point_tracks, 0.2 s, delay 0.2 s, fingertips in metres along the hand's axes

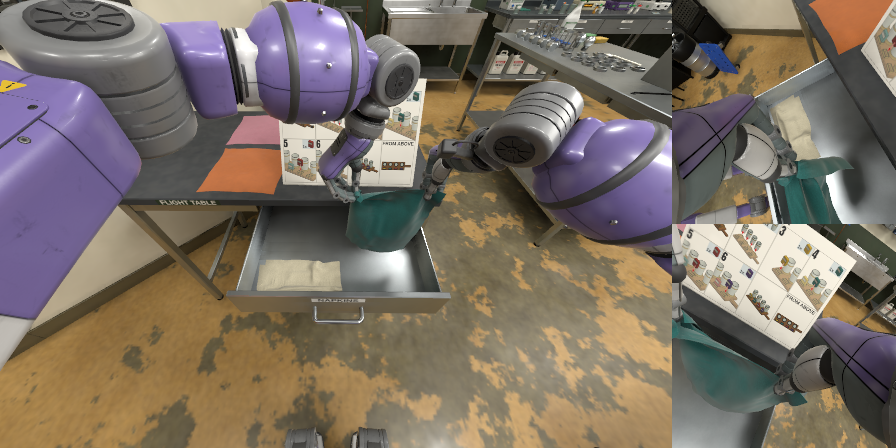R 192 -67 472, -8 64 76, 1 -76 65, 0, tips 14 42 126, 22 51 126, 3 50 126, -13 47 122. L 28 -73 477, 31 57 76, 94 -32 -14, 0, tips 15 -36 125, 22 -49 125, 3 -47 126, -12 -47 122. Base. Head 0 50. Camera 1331, 0 -64 -77
0: (453.9, 138.5, 0.381)
1: (427.3, 194.7, 0.466)
2: (424.9, 188.3, 0.478)
3 thumb: (0.014, 0.042, 0.126)
4 index: (0.022, 0.051, 0.126)
5 middle: (0.003, 0.050, 0.126)
6 ring: (-0.013, 0.047, 0.122)
10: (329.5, 140.5, 0.386)
11: (352.5, 186.9, 0.476)
12: (343.6, 190.2, 0.479)
13 thumb: (0.015, -0.036, 0.125)
14 index: (0.022, -0.049, 0.125)
15 middle: (0.003, -0.047, 0.126)
16 ring: (-0.012, -0.047, 0.122)
base: (0.000, 0.000, 0.000)
head: (-0.001, 0.871)

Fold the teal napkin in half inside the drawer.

0: (453.9, 138.6, 0.381)
1: (427.2, 194.7, 0.466)
2: (424.8, 188.3, 0.478)
3 thumb: (0.016, 0.058, 0.121)
4 index: (0.021, 0.042, 0.122)
5 middle: (0.004, 0.045, 0.124)
10: (329.4, 140.5, 0.386)
11: (352.4, 186.9, 0.476)
12: (343.5, 190.1, 0.479)
13 thumb: (0.016, -0.050, 0.121)
14 index: (0.020, -0.041, 0.122)
15 middle: (0.004, -0.043, 0.124)
16 ring: (-0.012, -0.048, 0.122)
